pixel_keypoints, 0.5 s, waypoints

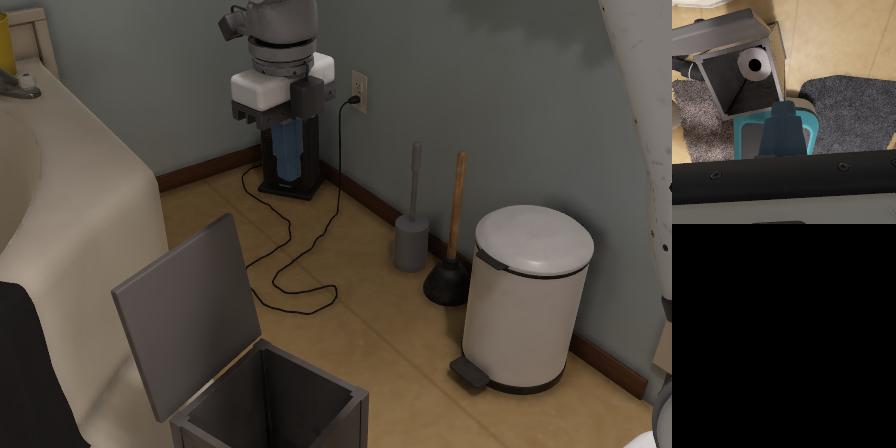R -53 -64 818, 1 83 55, 68 -41 61, 0. Camera 1251, 0 -83 -56

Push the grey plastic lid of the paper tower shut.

R315338528324485525337474526
